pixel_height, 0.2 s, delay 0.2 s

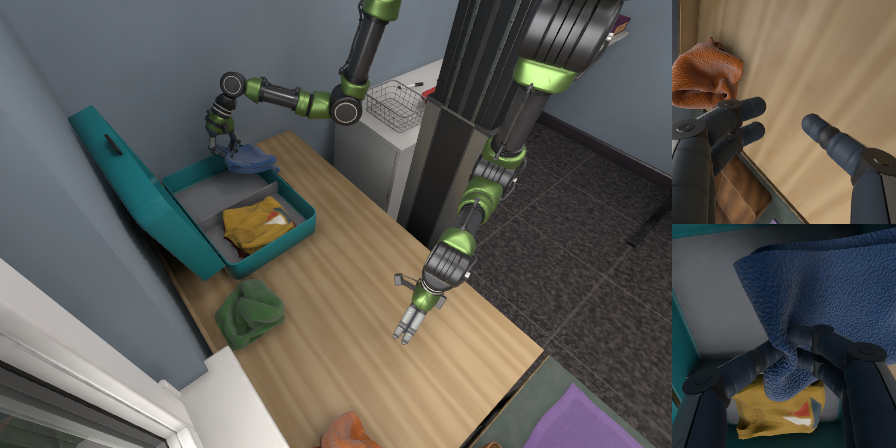R -349 769 943, -3 100 -2, 76 3 65, 1, tips 0 -8 142, 12 10 144, -12 11 145. L 192 815 341, -38 80 -46, 41 59 69, 30, tips 0 24 145, 12 -23 147, -12 -23 146. Base. Camera 942, 3 77 64, 100 -3 0

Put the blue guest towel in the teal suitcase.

R216166136503501497499t500525485i500481490m500478489 L403331127500500500500t500500500m500500500 B500500500
